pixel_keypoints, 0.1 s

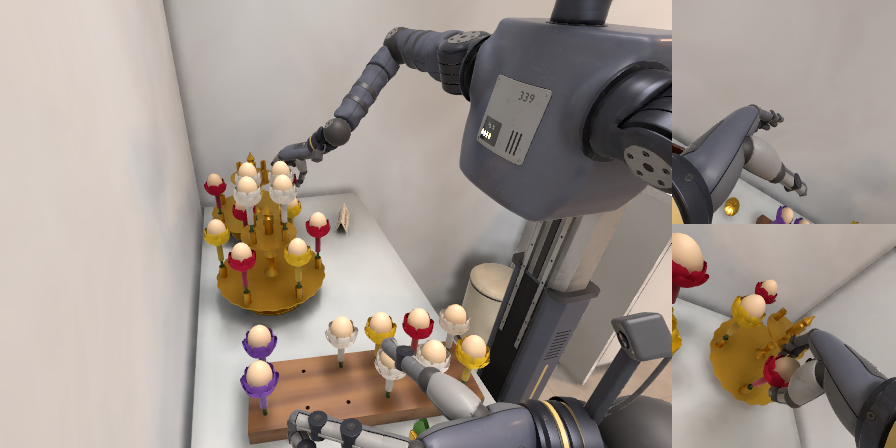R -143 -133 1124, -23 71 67, -94 -35 5, 45, tips 15 15 125, 24 76 125, 6 75 125, -10 42 59, -22 40 53. L 15 135 319, -75 -23 62, 67 -29 69, 96, tips 15 12 123, 21 -106 124, 4 -106 125, -13 -107 122, -28 -104 102. Base. Camera 691, 3 -85 -53

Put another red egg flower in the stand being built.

R458381500462439500440426500t500497500i500502500m500502500r500500500l500500500 L660868499 B500500500
